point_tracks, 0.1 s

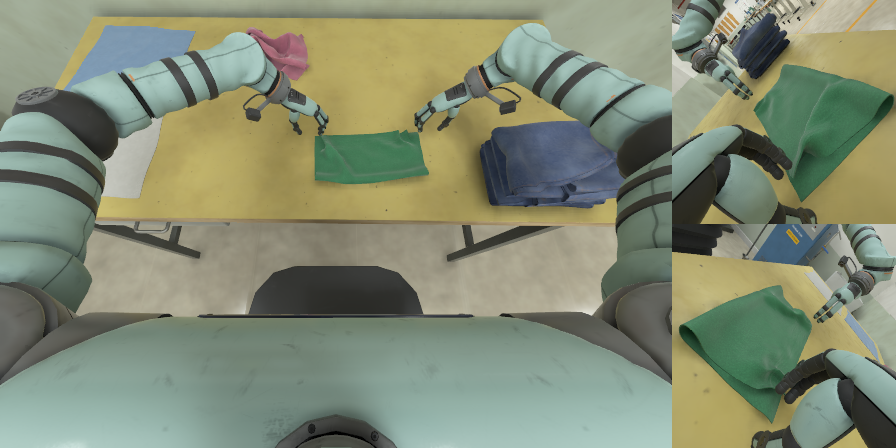R 249 -255 591, -3 32 95, -100 2 -4, 40, tips 13 13 104, 18 66 105, 3 66 105. L -69 -245 590, 4 31 95, -100 3 3, 41, tips 12 -12 104, 18 -66 105, 3 -66 105. Base. Head 0 63. Camera 1324, 0 -32 -95
0: (453.9, 84.9, 0.478)
1: (440.9, 126.1, 0.592)
2: (418.6, 126.2, 0.590)
3: (0.013, 0.013, 0.104)
4: (0.018, 0.066, 0.105)
5: (0.003, 0.066, 0.105)
10: (300.5, 89.6, 0.476)
11: (297.1, 130.2, 0.591)
12: (320.4, 129.2, 0.589)
13: (0.012, -0.012, 0.104)
14: (0.018, -0.066, 0.105)
15: (0.003, -0.066, 0.105)
base: (0.000, 0.000, 0.000)
head: (-0.001, 1.100)

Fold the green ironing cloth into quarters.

0: (450.5, 83.8, 0.476)
1: (437.3, 125.5, 0.590)
2: (418.1, 125.4, 0.589)
3: (0.013, 0.018, 0.104)
4: (0.018, 0.061, 0.105)
5: (0.003, 0.061, 0.105)
10: (302.4, 91.8, 0.472)
11: (297.9, 132.3, 0.587)
12: (322.8, 131.2, 0.585)
13: (0.013, -0.010, 0.104)
14: (0.018, -0.068, 0.105)
15: (0.003, -0.069, 0.105)
head: (-0.002, 1.099)
